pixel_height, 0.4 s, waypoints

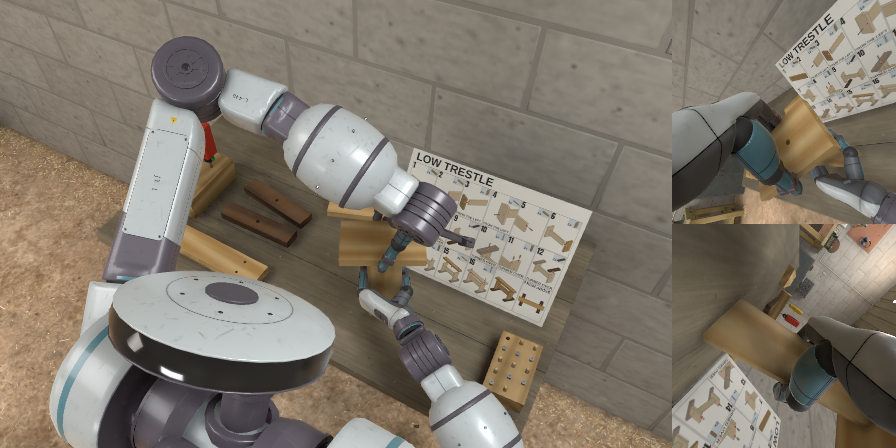R 70 1095 783, 23 1 97, -97 2 23, 24, tips 21 28 150, 29 80 151, 6 66 152. L 59 941 739, -37 93 2, -7 -1 -100, 104, tips 20 3 154, 28 -123 156, 5 -120 155. Base. Camera 1222, -3 77 64, 100 4 0

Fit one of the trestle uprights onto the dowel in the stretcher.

R387265126500500500485t504543485i500485497m500491497 L384240280499500500505t499503500i500500500m500497500 B500500500
